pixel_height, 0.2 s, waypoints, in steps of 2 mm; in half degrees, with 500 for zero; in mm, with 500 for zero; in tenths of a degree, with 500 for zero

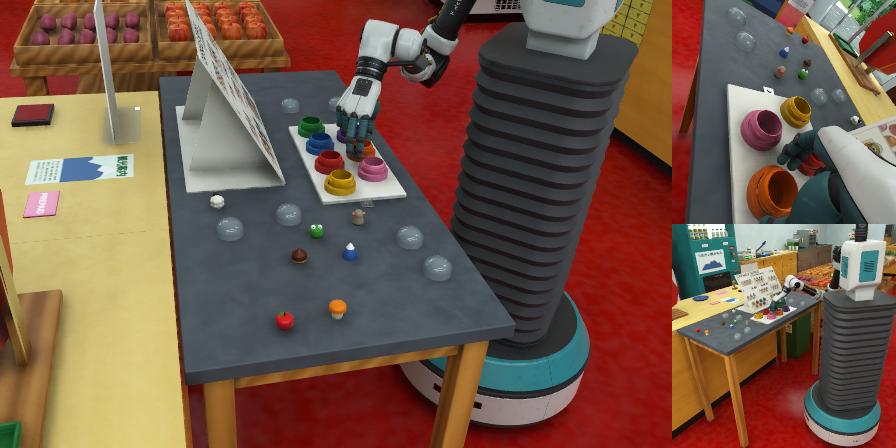R 86 606 1245, 0 100 0, -37 0 -93, 58, tips 15 10 124, 23 82 126, 7 84 125, -10 40 62, -22 40 56. Base. Camera 1463, 3 55 84, 100 -5 0

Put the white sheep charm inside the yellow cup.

R361142431500500500499t500501500i500501500m500499500r500500501l500500502 B500500500
